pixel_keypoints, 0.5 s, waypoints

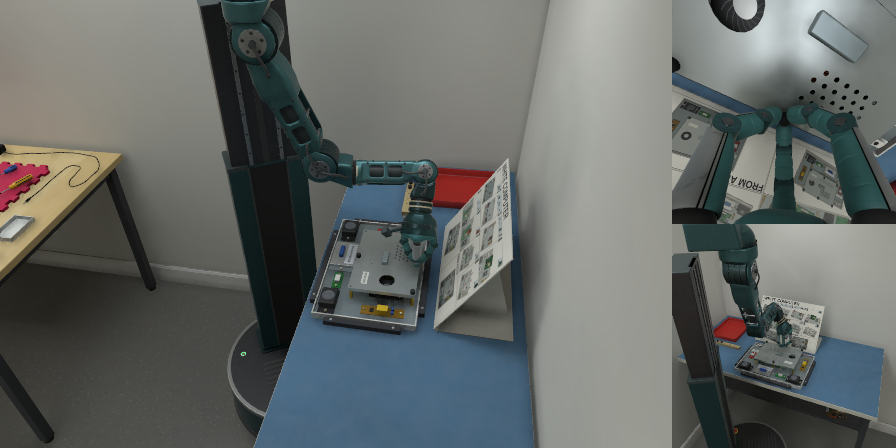R 221 96 1441, 5 79 61, 23 -61 76, 8, tips 0 -12 152, 11 6 151, -11 6 152. Base. Camera 1043, -5 -79 -62

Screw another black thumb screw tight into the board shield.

R582499499580557497579544502t500496500i503502500m496503500
